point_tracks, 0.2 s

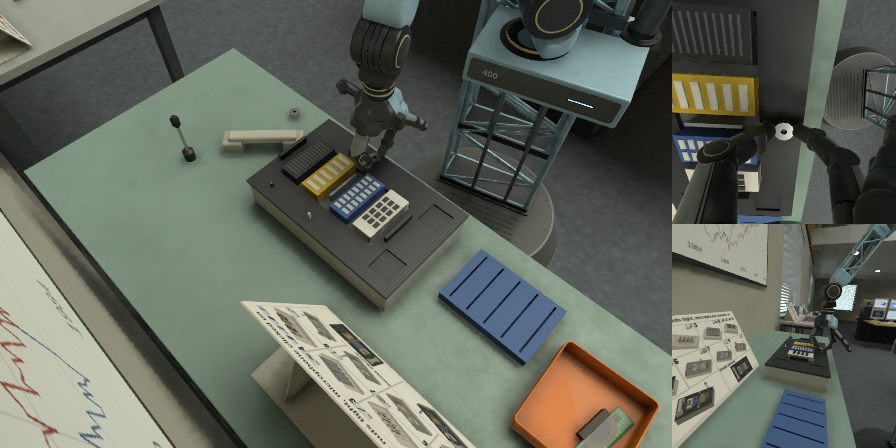R 85 -152 1048, 3 55 83, 70 -61 37, 21, tips 0 -23 176, 30 127 155, 0 21 179, -30 126 155. Base. Camera 899, -3 -55 -84
0: (376.1, 112.4, 0.948)
1: (367.6, 158.6, 1.040)
2: (380.3, 148.1, 1.055)
3: (0.000, -0.023, 0.176)
4: (0.030, 0.127, 0.155)
5: (0.000, 0.021, 0.179)
6: (-0.030, 0.126, 0.155)
base: (0.000, 0.000, 0.000)

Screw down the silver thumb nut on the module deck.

0: (376.8, 112.0, 0.948)
1: (370.3, 156.2, 1.043)
2: (379.0, 149.7, 1.053)
3: (0.000, -0.007, 0.170)
5: (0.000, 0.003, 0.173)
